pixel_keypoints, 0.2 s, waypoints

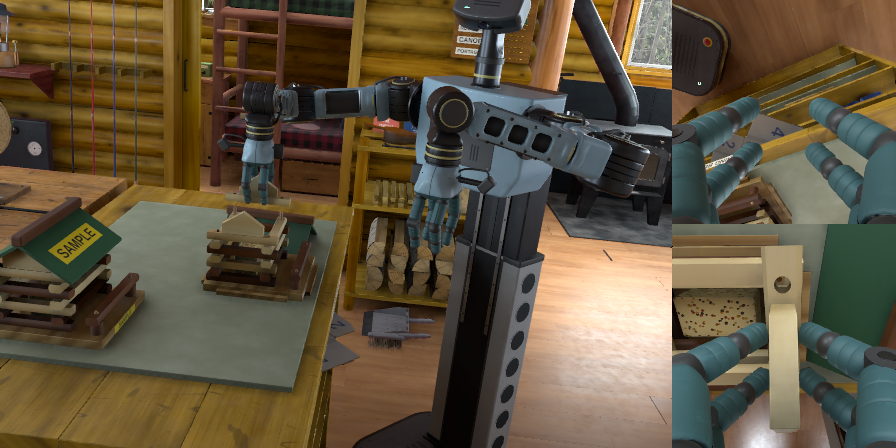R -175 -62 1506, -7 94 34, 9 -34 94, 16, tips 19 -16 129, 19 16 129, -19 16 129, -19 -16 129. L 161 26 1140, -8 94 34, -48 26 -84, 32, tips 19 24 131, 19 -24 131, -19 -24 131, -19 24 131. Base. Camera 629, 8 -94 -34

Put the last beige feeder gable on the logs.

R423381501420461505422457496t500512496i500482493m500482493r500519492 L603419500589527502598515499t500500500i500500499m500500500r500499499 B500500500
